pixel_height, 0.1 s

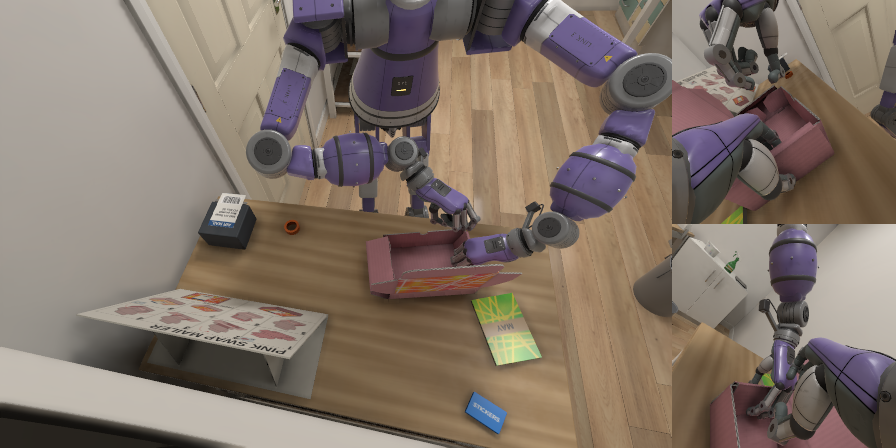R 212 703 408, 18 90 -41, 76 -39 -52, 22, tips 17 21 106, 17 72 108, 6 44 74, -10 40 66. L 258 801 365, -13 99 1, 99 13 -2, 19, tips 15 -33 123, 21 -67 125, 4 -67 124, -13 -66 121. Base. Camera 828, -8 84 53, 100 10 0

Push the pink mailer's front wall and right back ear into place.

R446229123507517499501t500500500i500499500m500500500r500500500 L467261027500500500485t501473488i499518494m500508497r500503499 B500500500
